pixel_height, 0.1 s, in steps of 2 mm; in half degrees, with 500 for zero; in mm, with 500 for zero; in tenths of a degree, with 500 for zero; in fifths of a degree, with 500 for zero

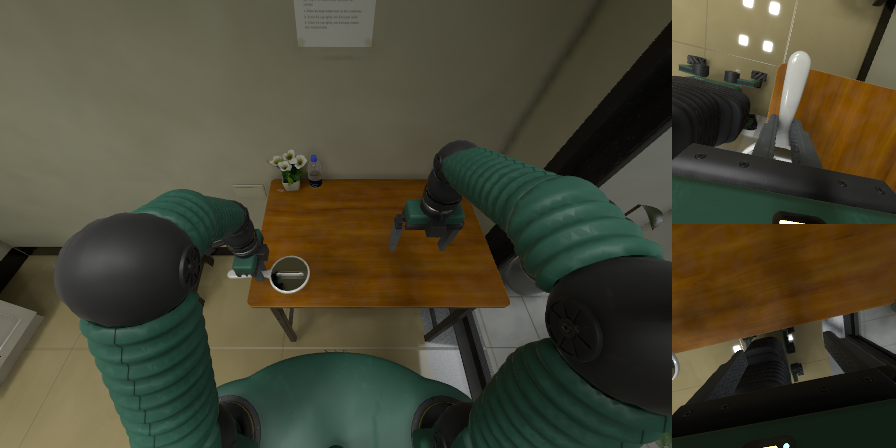R 204 551 333, 0 100 0, 100 0 0, 110. L -211 681 316, 0 100 0, 0 0 100, 19. Base. Head 0 54. Camera 1625, 0 81 58, 100 0 0

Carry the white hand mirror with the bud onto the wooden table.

R417244537 L260272472500500500481 B531453498 E499500
